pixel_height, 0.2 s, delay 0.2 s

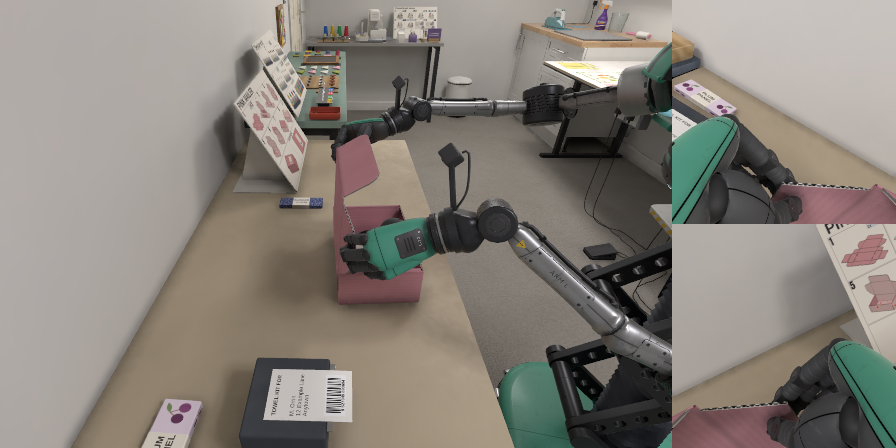R 12 372 858, -47 51 -72, -84 0 55, 0, tips 15 40 124, 20 52 125, 4 56 125, -13 59 121, -27 51 109. L 25 372 521, -53 51 68, 78 0 62, 0, tips 15 -36 124, 20 -49 125, 5 -53 124, -13 -55 121, -28 -49 110. Base. Camera 560, 0 55 84, 100 0 0

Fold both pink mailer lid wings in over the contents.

R352160187500532494500t502519492i500492497m501493497r501496499l500500500 L365233187500467494500t503482493i500512495m500504498r501502499 B500500500
